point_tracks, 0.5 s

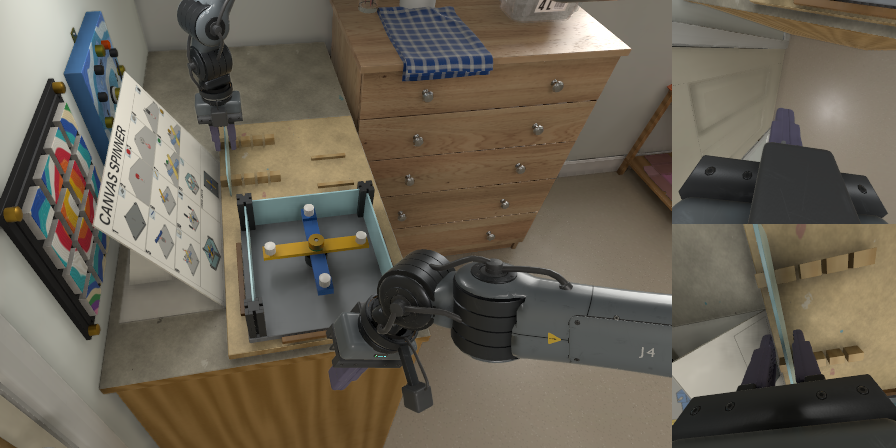R -257 -188 1079, -4 67 74, 98 -11 15, 24. L 5 207 630, -40 66 63, 89 14 43, 0. Base. Camera 1572, 4 -67 -74
0: (216.5, 97.2, 0.990)
1: (214.7, 142.9, 1.076)
2: (234.1, 141.3, 1.083)
10: (379.2, 330.1, 0.554)
11: (344.9, 375.5, 0.634)
12: (331.7, 375.5, 0.626)
base: (0.000, 0.000, 0.000)

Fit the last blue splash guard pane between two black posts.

0: (216.8, 99.5, 0.995)
1: (220.2, 144.4, 1.082)
2: (229.1, 143.6, 1.085)
10: (379.2, 330.1, 0.554)
11: (344.8, 375.4, 0.634)
12: (331.7, 375.5, 0.626)
